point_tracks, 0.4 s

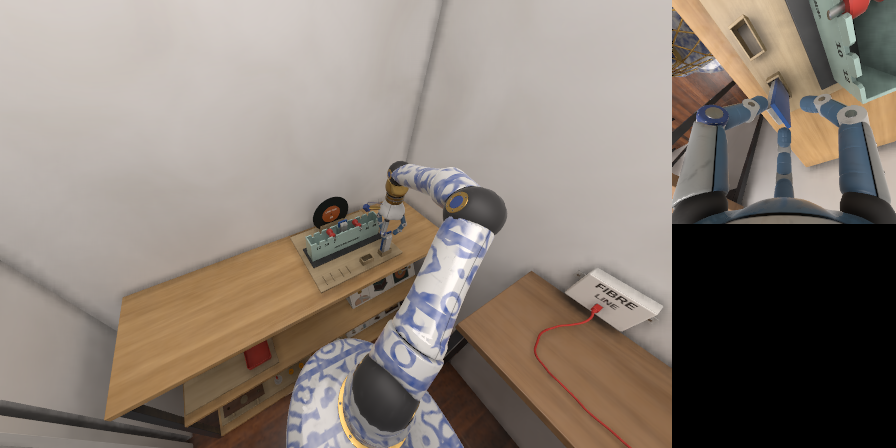R 195 29 858, 0 73 68, 51 -58 63, 43, tips 0 -29 147, 26 15 146, -25 15 146. Base. Camera 1533, 0 -73 -68
0: (391.5, 205.9, 0.776)
1: (383.0, 235.6, 0.838)
2: (389.0, 225.6, 0.877)
3: (0.000, -0.029, 0.147)
4: (0.026, 0.015, 0.146)
5: (-0.025, 0.015, 0.146)
base: (0.000, 0.000, 0.000)

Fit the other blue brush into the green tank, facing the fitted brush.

0: (391.2, 207.2, 0.780)
1: (382.8, 236.6, 0.842)
2: (388.6, 226.8, 0.881)
3: (0.000, -0.027, 0.147)
4: (0.024, 0.014, 0.146)
5: (-0.023, 0.014, 0.146)
